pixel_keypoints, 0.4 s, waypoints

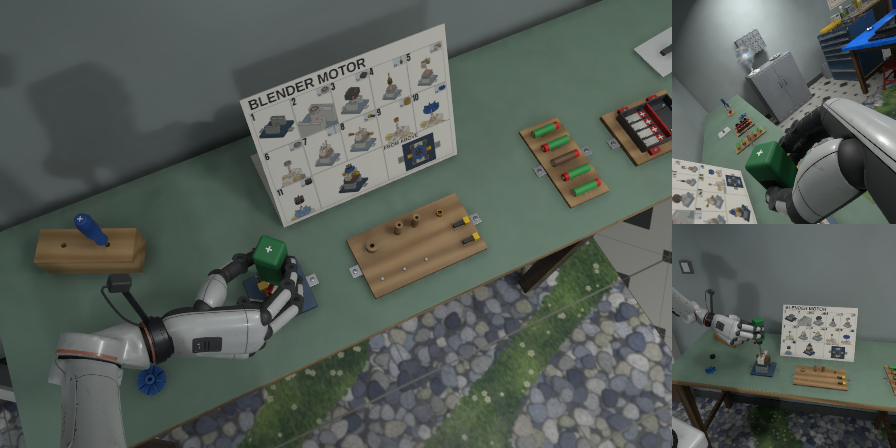R -104 63 905, 35 -59 73, 92 36 -16, 35, tips 20 39 176, 33 95 179, 8 96 178, -14 61 79, -31 59 72. Base. Camera 1928, 0 -40 -92

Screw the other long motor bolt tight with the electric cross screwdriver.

R388614458416526460439540462t505543484i497476492m500479492r500500500l501500500 B500500500
